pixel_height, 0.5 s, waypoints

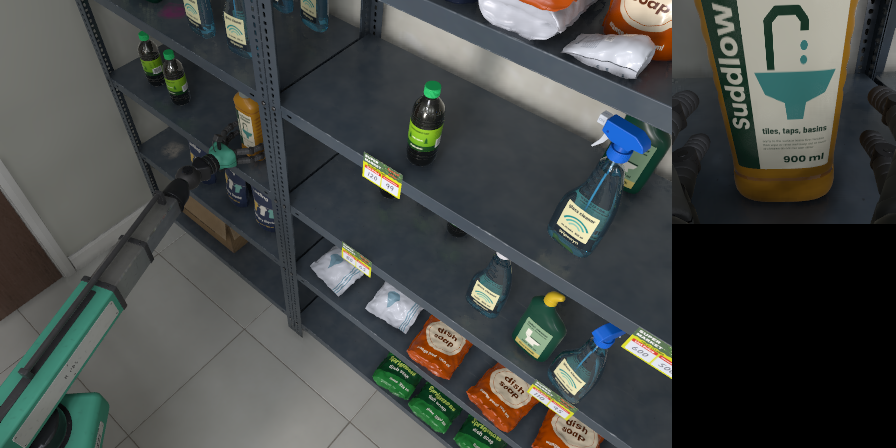R -266 1202 1280, 66 6 75, 75 0 -66, 120, tips 19 -68 146, 18 68 147, -18 68 147, -18 -68 147. Camera 1275, 0 79 62, 100 -1 0

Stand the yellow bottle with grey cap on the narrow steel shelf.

R226154074t500500500i500500500m500501500r500501500
